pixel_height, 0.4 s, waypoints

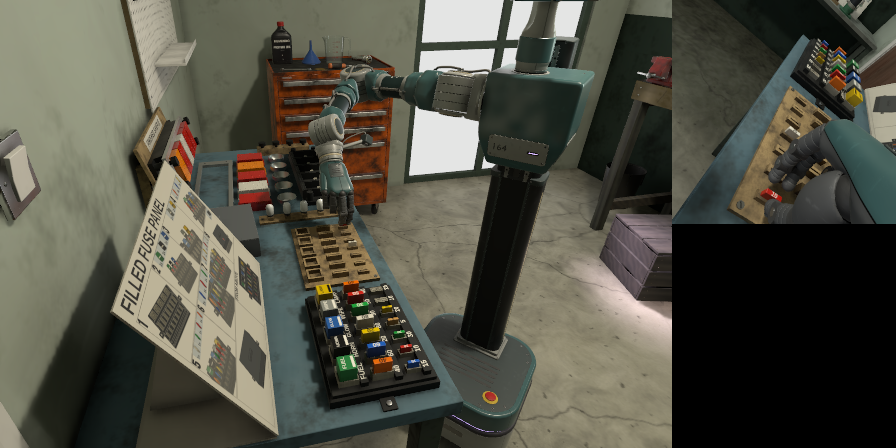R 17 516 911, 1 100 -7, 23 -8 -97, 14, tips 15 32 125, 24 61 126, 6 62 126, -10 41 66, -21 39 60. Camera 556, 0 51 86, 100 0 0

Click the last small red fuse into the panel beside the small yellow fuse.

R342218033500500500499t500502500i500497500m500498500r500500501l500500500
